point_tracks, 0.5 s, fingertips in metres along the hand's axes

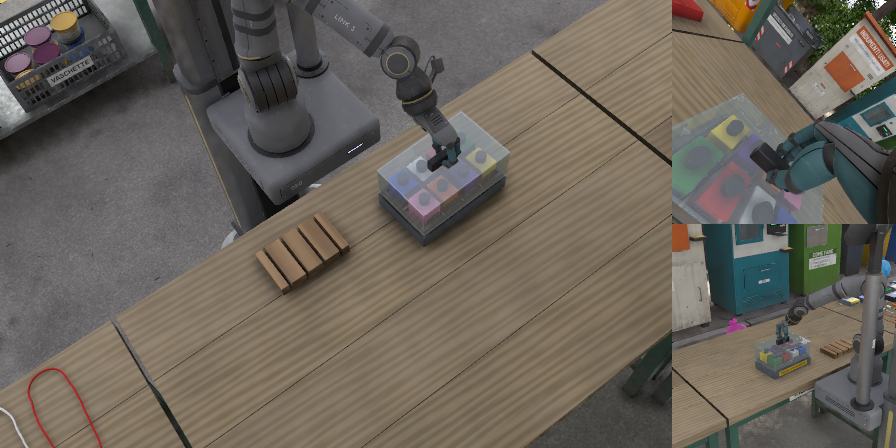R 205 -130 1399, 11 52 84, 57 66 -48, 12, tips 13 27 105, 21 51 106, 6 52 106. Base. Camera 1285, -10 -51 -85
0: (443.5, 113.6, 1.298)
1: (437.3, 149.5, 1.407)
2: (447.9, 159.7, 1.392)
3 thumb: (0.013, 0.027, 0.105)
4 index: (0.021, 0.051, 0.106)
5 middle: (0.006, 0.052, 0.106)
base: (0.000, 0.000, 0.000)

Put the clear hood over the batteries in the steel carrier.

0: (443.6, 116.2, 1.306)
1: (438.9, 153.7, 1.412)
2: (445.6, 160.2, 1.402)
3 thumb: (0.014, 0.038, 0.102)
4 index: (0.019, 0.044, 0.104)
5 middle: (0.005, 0.047, 0.104)
